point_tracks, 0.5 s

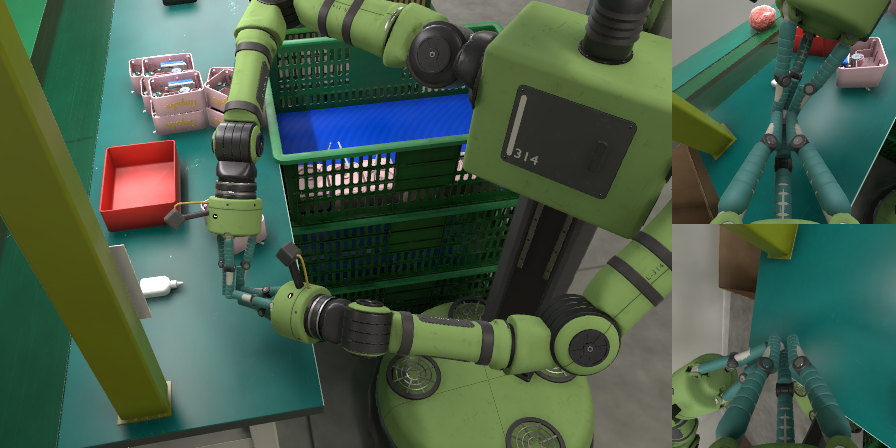R -164 103 957, -6 99 12, -81 -12 58, 10. L -143 112 942, -81 -12 58, 45 -76 47, 5. Camera 867, 0 -68 -73
0: (234.2, 213.0, 0.942)
1: (238.0, 290.1, 0.948)
2: (224.4, 286.6, 0.966)
10: (302.7, 311.0, 0.873)
11: (247.1, 288.7, 0.948)
12: (238.7, 301.8, 0.937)

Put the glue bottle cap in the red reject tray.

0: (234.0, 212.8, 0.943)
1: (237.2, 289.8, 0.949)
2: (224.4, 286.5, 0.965)
10: (302.7, 310.9, 0.873)
11: (249.9, 284.3, 0.952)
12: (235.8, 306.3, 0.933)
